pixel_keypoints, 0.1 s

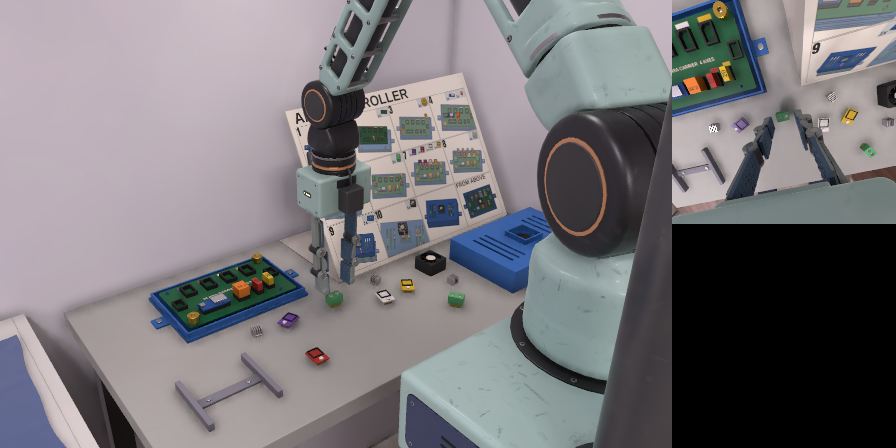R -2 79 1046, 1 89 46, 80 -28 53, 37. Base. Camera 598, -1 -89 -45

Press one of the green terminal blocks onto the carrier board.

R496481503 B500500500
